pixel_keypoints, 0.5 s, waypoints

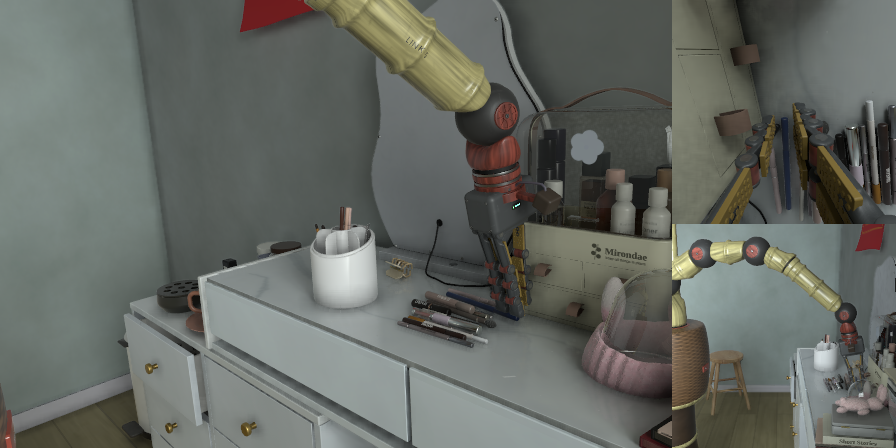R 267 108 830, 25 91 33, -80 38 -47, 20. Camera 1108, -7 -97 -22

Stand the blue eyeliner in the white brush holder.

R669515510686617507672632510
